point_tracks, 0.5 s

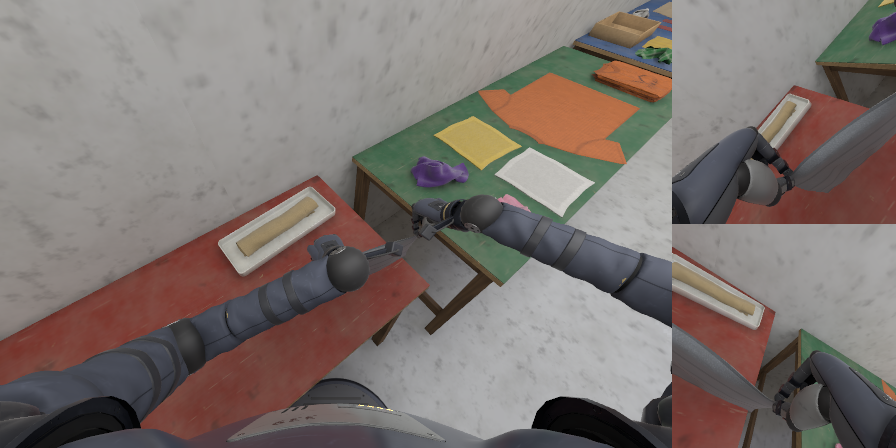R 217 18 721, -1 57 82, -41 -75 52, 0, tips 15 37 124, 17 48 125, 6 45 63, -10 43 56, -22 42 51. L -5 100 663, -1 57 82, 34 77 -53, 0, tips 14 -39 124, 17 -49 125, 7 -45 63, -10 -43 56, -22 -41 51. Base. Head 0 54. Camera 1607, 0 -58 -81
0: (429.6, 201.3, 0.623)
1: (418.4, 232.8, 0.716)
2: (414.2, 227.0, 0.726)
3: (0.015, 0.037, 0.124)
4: (0.017, 0.048, 0.125)
5: (0.006, 0.045, 0.063)
6: (-0.010, 0.043, 0.056)
7: (-0.022, 0.042, 0.051)
10: (333.2, 237.9, 0.564)
11: (334.4, 267.2, 0.657)
12: (331.6, 260.3, 0.668)
13: (0.014, -0.039, 0.124)
14: (0.017, -0.049, 0.125)
15: (0.007, -0.045, 0.063)
16: (-0.010, -0.043, 0.056)
17: (-0.022, -0.041, 0.051)
base: (0.000, 0.000, 0.000)
head: (0.001, 0.948)

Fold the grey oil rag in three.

0: (430.3, 201.4, 0.621)
1: (419.0, 232.8, 0.715)
2: (414.7, 227.1, 0.725)
3: (0.020, 0.075, 0.104)
4: (0.024, 0.013, 0.102)
6: (-0.010, 0.042, 0.056)
7: (-0.022, 0.041, 0.051)
10: (333.8, 238.1, 0.563)
11: (334.9, 267.4, 0.656)
12: (332.1, 260.4, 0.667)
13: (0.020, -0.075, 0.104)
14: (0.025, -0.013, 0.101)
15: (0.007, -0.044, 0.063)
17: (-0.021, -0.041, 0.051)
base: (-0.023, 0.003, -0.302)
head: (-0.001, 0.948)
